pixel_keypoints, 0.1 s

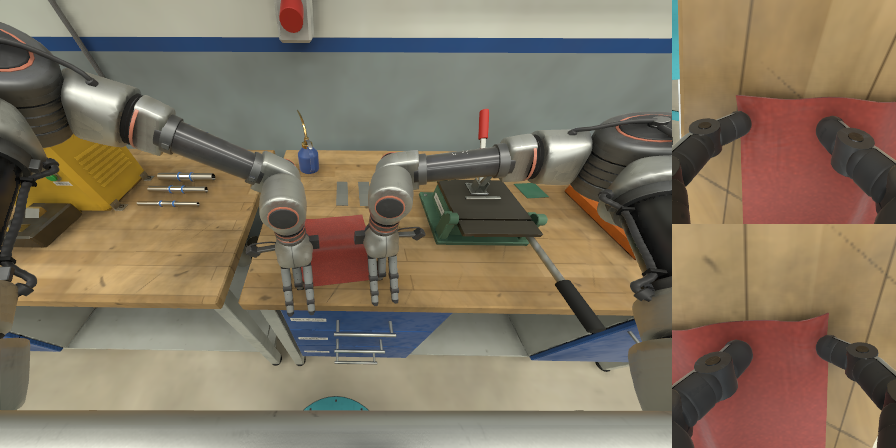R 97 102 574, 0 67 74, 13 74 -66, 39, tips 0 -29 145, 23 101 131, 0 28 147, -23 101 131. L -88 120 559, 1 66 75, -12 -74 66, 40, tips 0 30 145, 23 -99 132, 0 -28 146, -23 -103 129. Base. Head 0 48. Camera 521, 0 -67 -74

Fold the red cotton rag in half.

R546503476535533485541567474t500500500i500501499m500501500r500501499 L454517475462550476462577483t500500500i500496496m500500500r500500500 B500500500 E500500
